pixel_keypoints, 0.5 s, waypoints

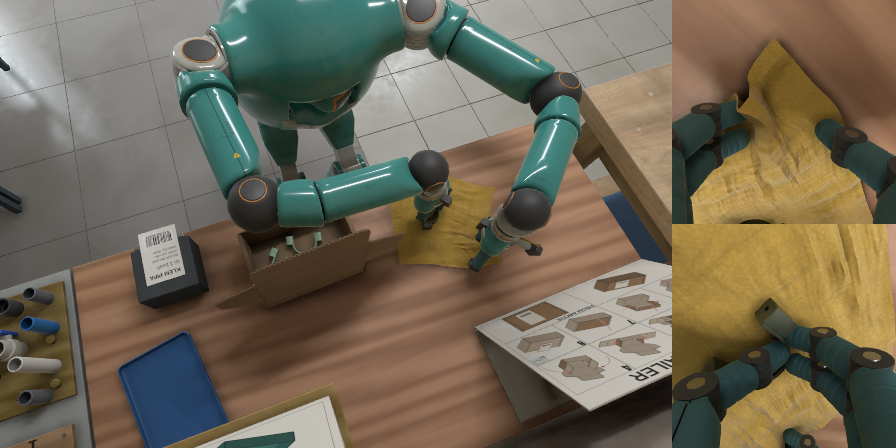R 222 -39 923, 26 23 94, 58 -82 3, 0, tips 0 -5 144, 12 7 146, -12 8 146. L 315 59 891, -1 35 94, -52 80 -31, 44, tips 0 30 144, 12 -30 145, -12 -32 145. Base. Camera 1646, 1 -36 -93

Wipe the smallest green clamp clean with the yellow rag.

R578428497579459498584449498t500517490i500485493m500483491 L661515516633561512645523515t500503501i500499501m500501501 B500500500
